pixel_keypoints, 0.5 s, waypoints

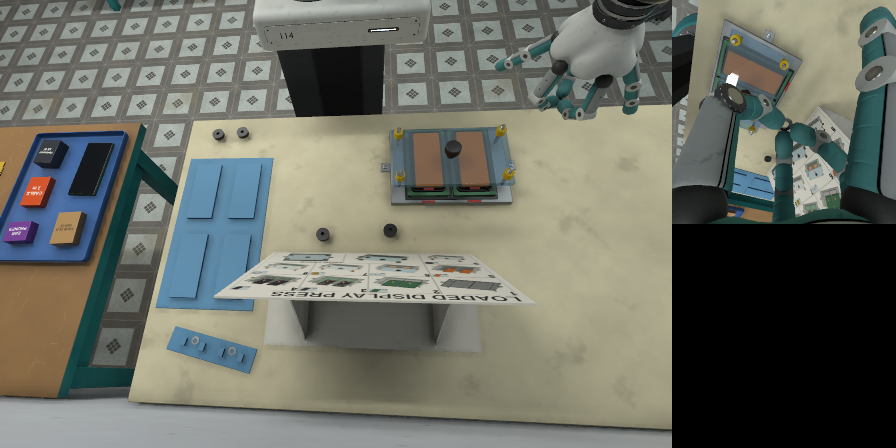R 343 -189 556, 9 39 92, -49 82 -30, 11, tips 0 -13 132, 96 -31 142, 8 11 132, -8 11 132, -101 -33 140. Base. Camera 739, -10 -39 -92

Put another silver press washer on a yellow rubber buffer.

R712331756686388707682401714t500502498i500500500m499499498r501499499l499500499 B500500500
